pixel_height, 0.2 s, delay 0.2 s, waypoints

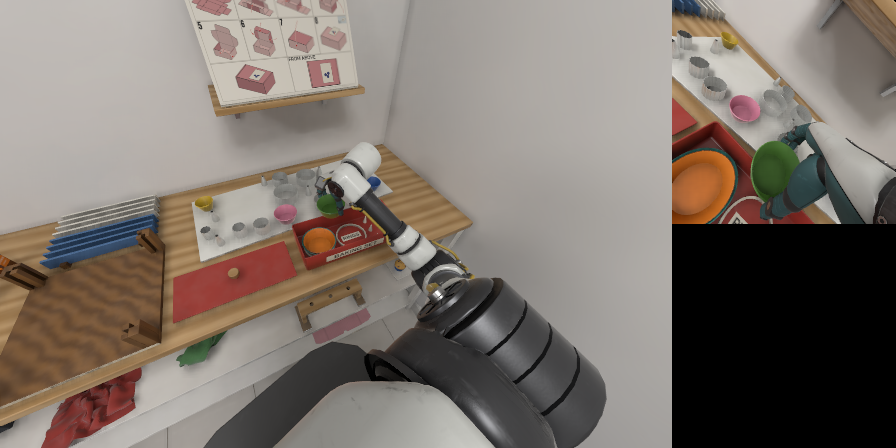R -9 485 524, 1 100 1, -59 0 81, 85, tips 15 -6 124, 24 94 126, 6 94 125, -10 42 57, -22 41 52. Base. Camera 608, 1 75 66, 100 -2 0

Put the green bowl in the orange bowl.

R323212122499471501485t500507501i500496500m500496500r500500500l500500500 B500500500
